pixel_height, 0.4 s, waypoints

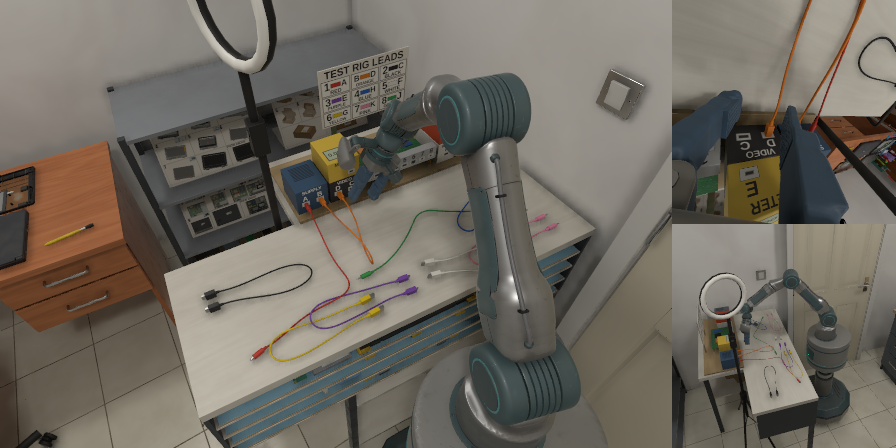R 7 780 831, -45 89 -5, -80 -43 -41, 51. Base. Camera 873, -4 73 68, 100 6 0

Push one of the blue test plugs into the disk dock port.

R402175101500540482510 B500500500
